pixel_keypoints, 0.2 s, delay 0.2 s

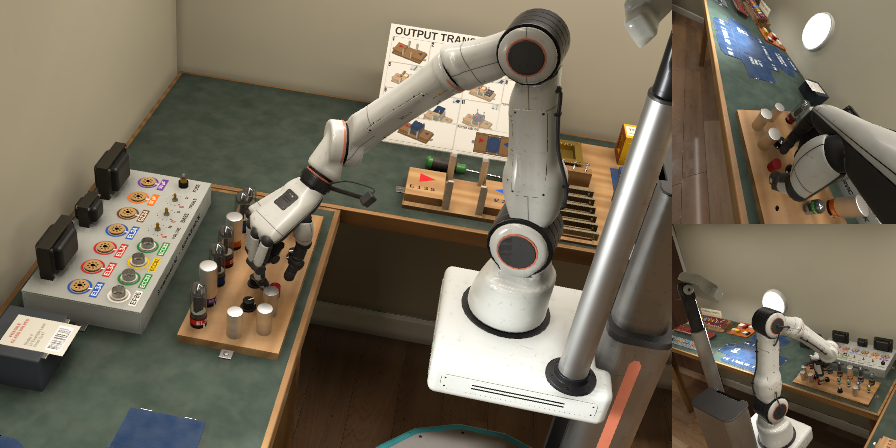R -115 103 1710, -13 82 55, -81 24 -54, 21, tips 21 37 177, 23 95 178, 8 62 105, -14 57 94, -30 55 85. Base. Camera 1152, 9 -81 -58

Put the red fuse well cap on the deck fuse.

R444518509449587509429596508t500500500i501500500m499500500r500500500l500500500 B500500500
